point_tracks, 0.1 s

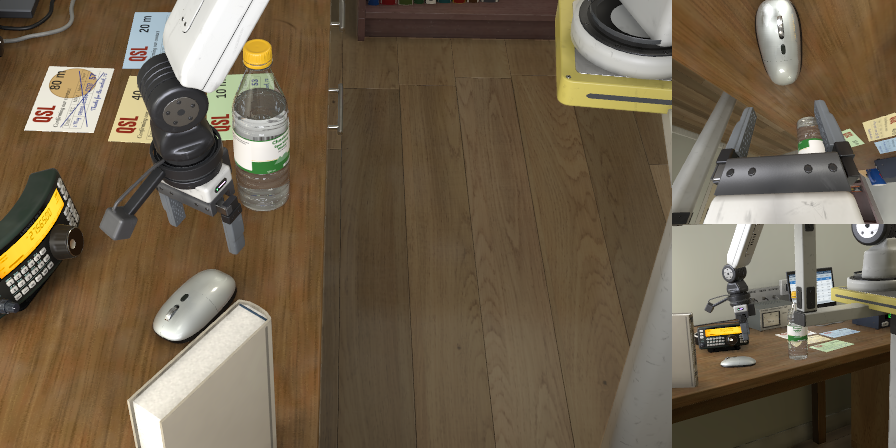R -136 3 1167, 7 65 75, -84 -37 40, 68. Camera 907, 1 -73 -69
0: (184.6, 144.9, 1.077)
1: (238.4, 241.8, 1.150)
2: (171.5, 210.7, 1.185)

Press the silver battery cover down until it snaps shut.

0: (184.0, 138.6, 1.071)
1: (238.4, 236.4, 1.144)
2: (171.0, 205.3, 1.179)
